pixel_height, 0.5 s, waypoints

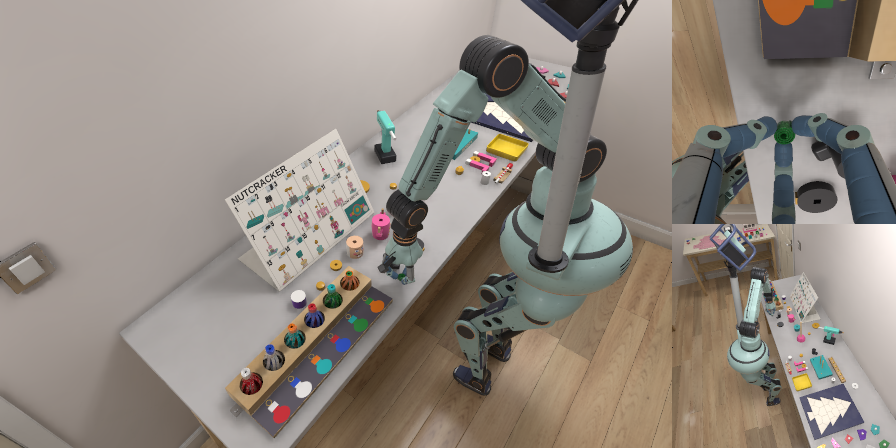R 124 935 742, 0 100 0, -32 0 95, 17, tips 0 -16 146, 15 8 146, -14 8 146. Base. Camera 970, -4 70 71, 100 6 0

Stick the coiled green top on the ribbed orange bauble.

R400279015500499500485t500502500i497499499m503499499 B500500500
